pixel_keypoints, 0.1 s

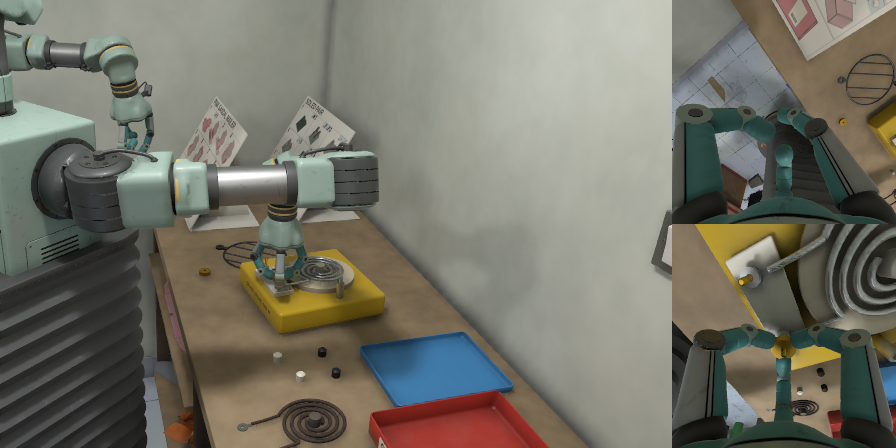R -120 120 1391, -8 91 40, 90 24 -37, 20, tips 0 -19 131, 16 8 131, -16 9 131. L -475 -182 1616, 5 80 59, 97 -19 17, 10, tips 0 -1 147, 16 -9 108, -17 -9 108. Base. Camera 756, 8 -91 -40

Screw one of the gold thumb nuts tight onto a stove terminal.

R445506500440580502446588498t500506497i490495494m508495496 L294321500t500500500i500500500m500500500 B500500500
